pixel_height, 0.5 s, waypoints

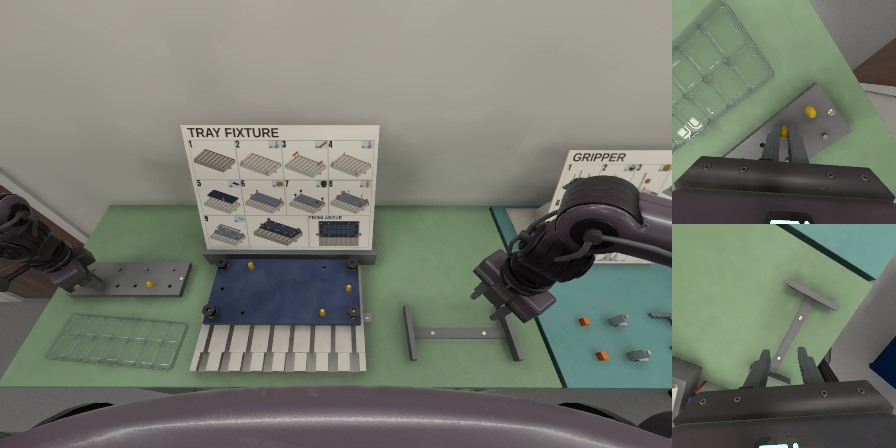R 301 538 192, 0 100 0, 52 0 -86, 38. L -593 642 281, -1 100 0, -71 0 71, 10. Base. Head 0 54. Camera 675, 0 81 59, 100 0 0

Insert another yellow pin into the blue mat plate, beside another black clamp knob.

R486303136 L081272094500500500490 B500500500
